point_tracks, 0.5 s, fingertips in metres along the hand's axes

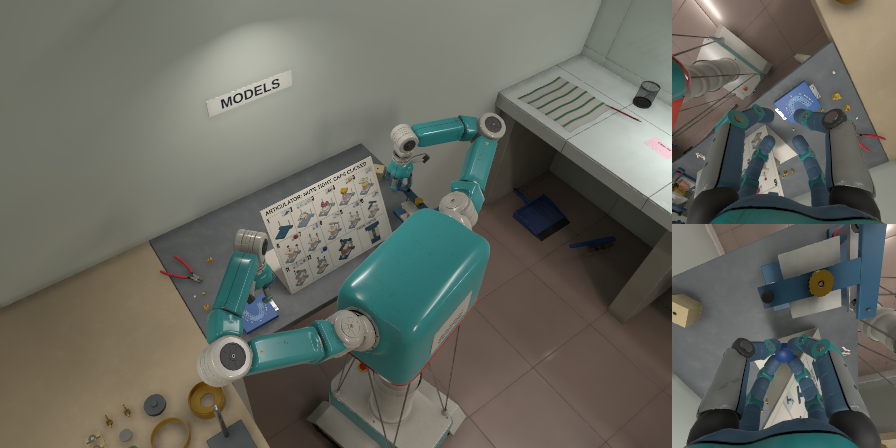R 209 -127 1829, -1 64 77, -47 67 -57, 15, tips 0 -14 123, 14 0 123, 0 15 123, -14 0 123. L -208 187 1464, -1 64 76, -74 51 -44, 34, tips 0 23 123, 24 0 123, 0 -24 123, -23 0 124. Base. Camera 1474, 2 -64 -77
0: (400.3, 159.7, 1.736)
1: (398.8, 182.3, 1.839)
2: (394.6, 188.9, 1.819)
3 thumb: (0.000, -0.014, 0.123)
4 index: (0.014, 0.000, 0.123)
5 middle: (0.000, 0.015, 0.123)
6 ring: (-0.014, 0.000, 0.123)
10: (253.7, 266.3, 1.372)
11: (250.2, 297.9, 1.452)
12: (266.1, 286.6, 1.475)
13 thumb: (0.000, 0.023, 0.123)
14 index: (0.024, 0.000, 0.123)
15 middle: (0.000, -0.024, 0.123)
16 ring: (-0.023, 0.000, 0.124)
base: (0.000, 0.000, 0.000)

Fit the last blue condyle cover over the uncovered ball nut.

0: (400.3, 159.8, 1.736)
1: (397.9, 183.8, 1.835)
2: (395.5, 187.6, 1.823)
3 thumb: (0.000, -0.007, 0.119)
4 index: (0.005, 0.000, 0.118)
5 middle: (0.000, 0.004, 0.117)
6 ring: (-0.004, 0.000, 0.118)
10: (253.8, 266.4, 1.372)
11: (250.3, 297.9, 1.451)
12: (266.1, 286.7, 1.475)
14 index: (0.023, 0.000, 0.123)
base: (-0.061, 0.000, -0.002)
